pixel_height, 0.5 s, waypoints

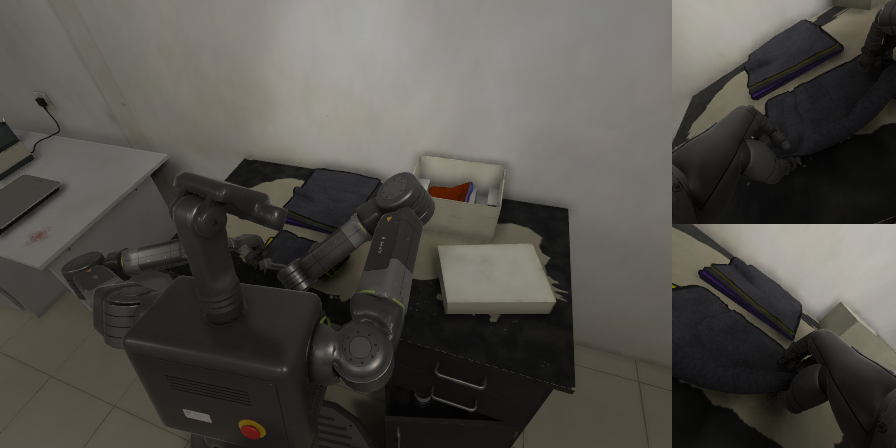R -125 842 693, 7 95 30, 36 -31 88, 43, tips 15 17 126, 22 76 129, 4 74 128, -15 75 126, -32 76 112. L -307 844 723, 19 98 0, -36 7 -93, 4, tips 15 -33 125, 16 -60 126, 7 -44 69, -10 -41 60, -22 -40 54. Base. Camera 870, -7 70 71, 99 10 0

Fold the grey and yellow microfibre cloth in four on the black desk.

R318267041493499503548t500476497i499523496m500526497r502525495l505524493 L259258047500500501520t500513500i499486499m500500505r500501506l501501505 B500500500
